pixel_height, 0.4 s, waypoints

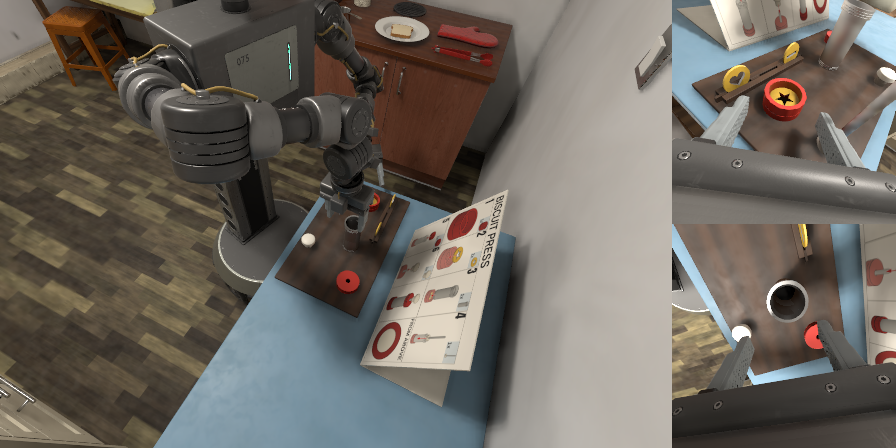R 57 631 475, 6 100 2, 86 -4 -50, 74. L 138 741 697, 15 41 -90, -99 0 -17, 77. Base. Camera 790, 4 81 59, 100 -5 0

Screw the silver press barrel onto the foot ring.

R355214150497493506500 L367183049500500500500
